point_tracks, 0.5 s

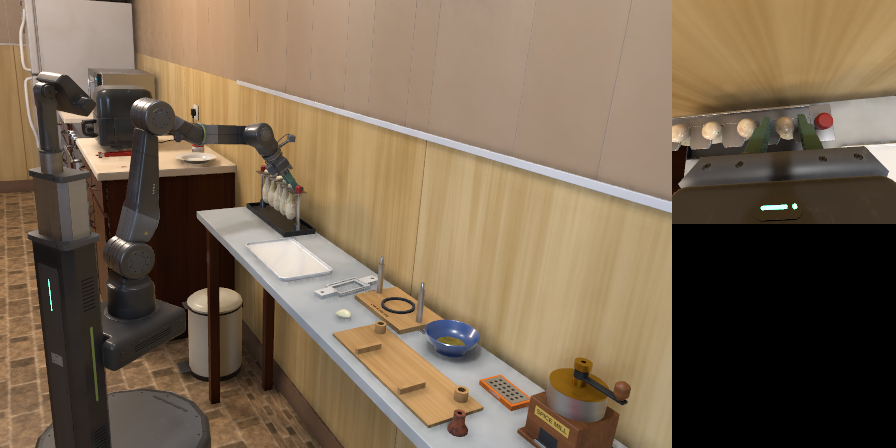R -158 -145 2080, 45 69 57, 48 35 -81, 38. Base. Camera 691, 6 -95 -31
0: (273.9, 157.1, 2.012)
1: (287.6, 180.0, 2.103)
2: (294.4, 184.8, 2.056)
base: (0.000, 0.000, 0.000)

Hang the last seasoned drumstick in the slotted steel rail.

0: (257.4, 147.7, 1.980)
1: (271.3, 170.4, 2.080)
2: (280.4, 176.6, 2.015)
